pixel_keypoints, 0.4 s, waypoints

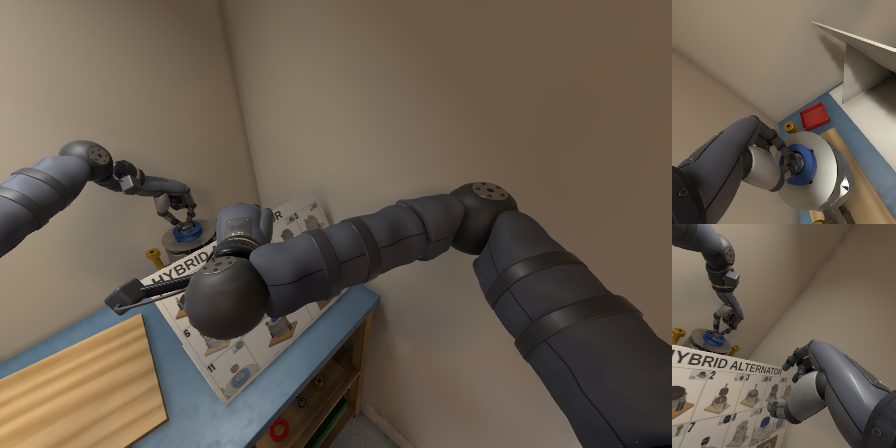R -156 33 458, -12 32 94, -18 -94 29, 32, tips 15 14 124, 15 79 126, 6 44 74, -10 40 66, -21 39 59. L -380 -9 666, 0 79 62, -58 51 -64, 3, tips 21 -34 123, 17 -58 124, 6 -45 63, -10 -43 56, -22 -42 51. Base. Camera 617, 0 -80 -60

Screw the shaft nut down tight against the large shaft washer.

R391491510410546509408506506t500500500i500500500m500500500r500500500l500500499 L330428501345495500350491494t495502500i499498499m500501505r501503503l501502503 B500500500
